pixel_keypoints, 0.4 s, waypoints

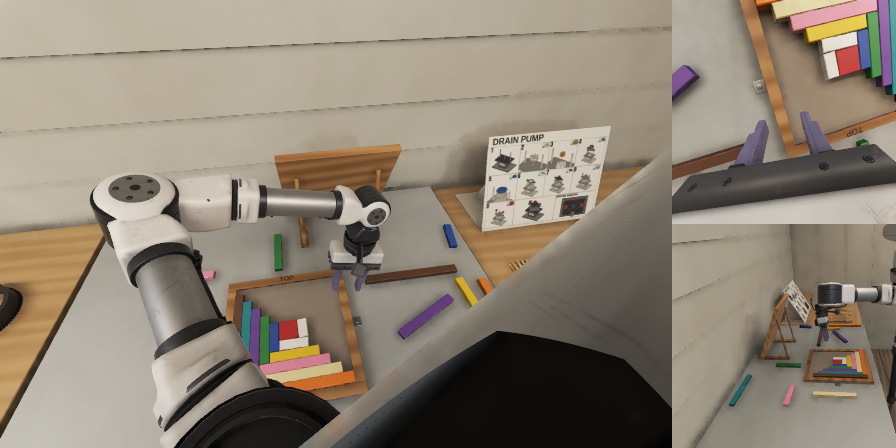R 26 146 647, -18 80 57, -97 -5 -23, 46. Base. Camera 658, 0 -68 -73

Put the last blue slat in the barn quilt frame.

R569496579568549577543548588
